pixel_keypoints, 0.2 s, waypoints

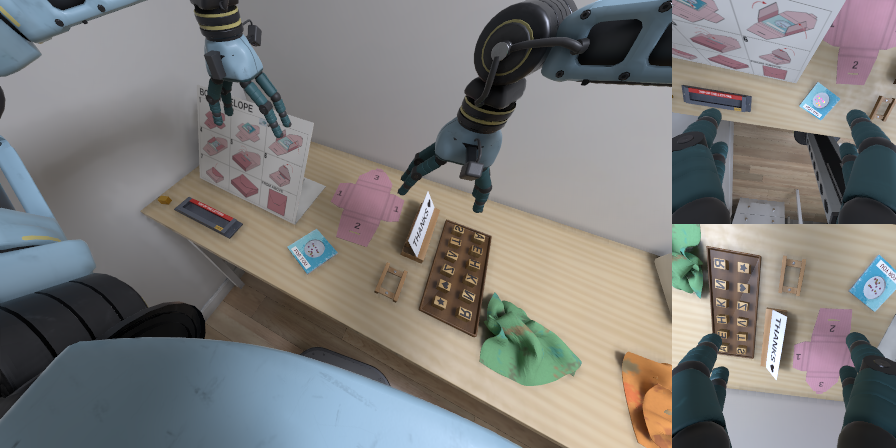R 192 -62 414, 0 57 82, -95 -26 18, 112, tips 19 -66 131, 19 66 131, -19 66 131, -19 -66 131. L -167 -206 446, 0 57 82, 95 26 -18, 112, tips 19 66 131, 19 -66 131, -19 -66 131, -19 66 131. Base. Camera 586, 0 -57 -82

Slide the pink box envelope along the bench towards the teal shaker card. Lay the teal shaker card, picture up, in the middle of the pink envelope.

R636360502 L393233501446352501387335501 B521474559
